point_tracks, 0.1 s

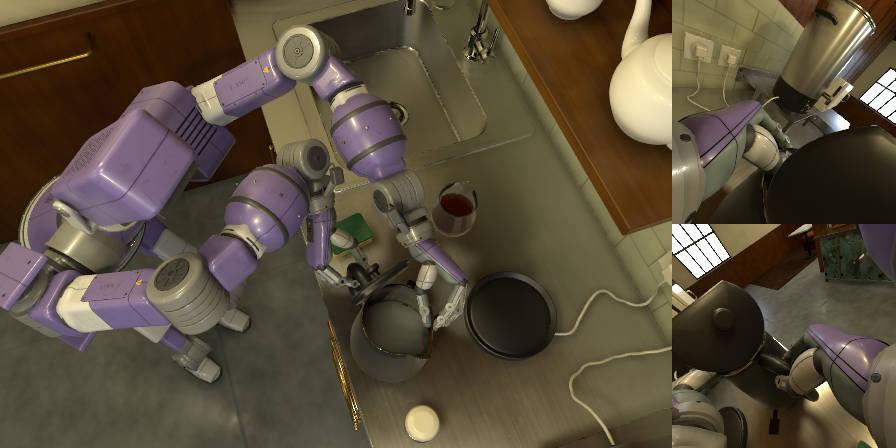R 46 85 1036, 77 52 37, -52 85 -10, 5, tips 16 40 122, 19 62 124, 4 56 124, -12 69 121. L 162 162 980, -22 97 7, -97 -22 9, 0, tips 15 -38 123, 21 -50 125, 6 -52 124, -13 -51 121. Camera 1177, -3 -42 -91
0: (307.7, 236.7, 0.991)
1: (365.0, 265.3, 1.038)
2: (357.8, 277.3, 1.035)
3: (0.016, 0.040, 0.122)
4: (0.019, 0.062, 0.124)
5: (0.004, 0.056, 0.124)
6: (-0.012, 0.069, 0.121)
10: (449.1, 250.5, 0.972)
11: (426.7, 319.2, 0.981)
12: (438.6, 322.0, 0.979)
13: (0.015, -0.038, 0.123)
14: (0.021, -0.050, 0.125)
15: (0.006, -0.052, 0.124)
16: (-0.013, -0.051, 0.121)

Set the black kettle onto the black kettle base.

0: (319.6, 237.6, 0.983)
1: (377.5, 263.9, 1.030)
2: (372.3, 274.1, 1.028)
3: (0.019, 0.068, 0.107)
4: (0.020, 0.044, 0.117)
5: (0.005, 0.048, 0.120)
6: (-0.012, 0.063, 0.120)
10: (465.0, 241.5, 0.968)
11: (445.8, 312.0, 0.972)
12: (458.0, 314.2, 0.971)
13: (0.019, -0.071, 0.105)
14: (0.019, -0.030, 0.114)
15: (0.005, -0.043, 0.119)
16: (-0.011, -0.045, 0.118)
